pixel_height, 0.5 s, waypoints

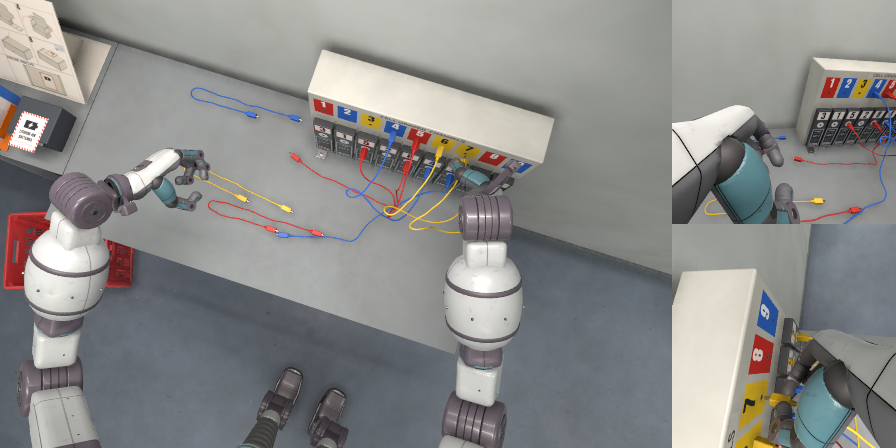R 270 1037 290, -37 58 72, 68 70 -22, 1, tips 27 41 133, 27 69 136, 9 56 78. L -303 1018 241, 56 80 -20, -24 -7 -97, 14, tips 24 -34 133, 26 -82 136, 9 -54 93. Base. Camera 1286, -1 99 15, 100 1 0

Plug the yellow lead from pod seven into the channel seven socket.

R460162248500500500499t500508497i501492495m500500501 L202187267t500501500i500500500m500500499 B500500500
